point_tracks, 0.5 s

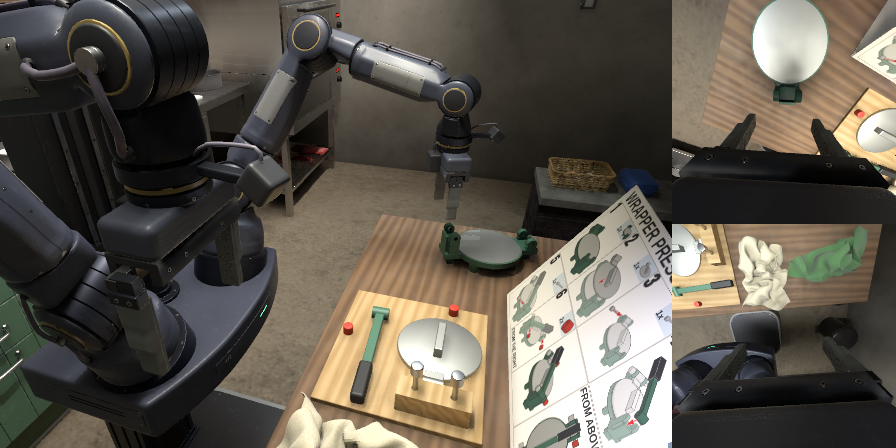R -126 79 396, 1 87 50, -31 48 -82, 110. L 228 -43 911, 0 86 50, 5 50 -86, 80. Base. Camera 562, -1 -87 -50
0: (170.6, 190.7, 0.336)
1: (232.7, 269.5, 0.450)
2: (149.2, 362.3, 0.343)
10: (451.2, 147.9, 0.851)
11: (450.4, 213.9, 0.868)
12: (437.7, 191.9, 0.954)
base: (0.000, 0.000, 0.000)

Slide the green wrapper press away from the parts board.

0: (170.3, 190.5, 0.336)
1: (232.4, 269.4, 0.450)
2: (148.8, 362.1, 0.343)
10: (458.7, 159.9, 0.854)
11: (458.8, 225.3, 0.871)
12: (443.6, 202.7, 0.957)
